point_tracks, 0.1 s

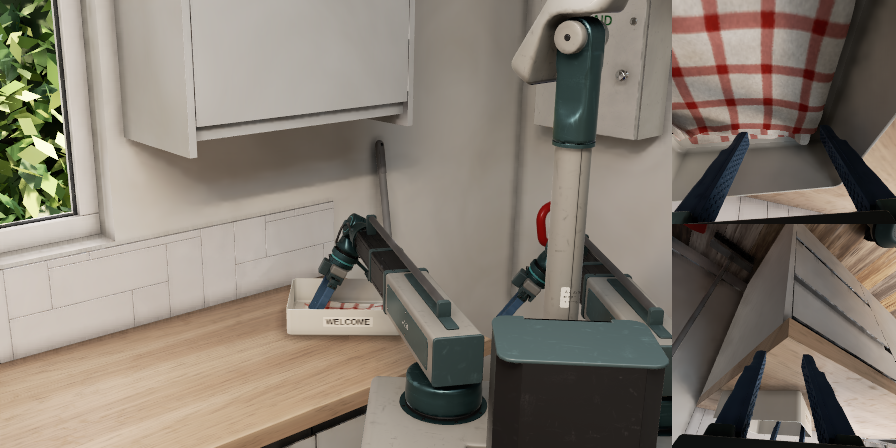R 394 230 1987, -53 74 42, -32 29 -90, 40. L -55 219 2080, -47 86 18, 6 24 -97, 80. Camera 1742, 0 -96 -28
0: (530.7, 283.7, 1.936)
1: (501.0, 314.1, 2.014)
2: (497.4, 323.9, 1.960)
10: (335.6, 269.4, 2.058)
11: (313.7, 317.1, 2.031)
12: (312.2, 303.5, 2.128)

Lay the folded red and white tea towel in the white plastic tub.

0: (530.5, 283.6, 1.937)
1: (501.0, 314.1, 2.014)
2: (497.3, 323.9, 1.960)
10: (339.9, 267.4, 2.059)
11: (314.3, 312.9, 2.029)
12: (312.6, 299.8, 2.126)
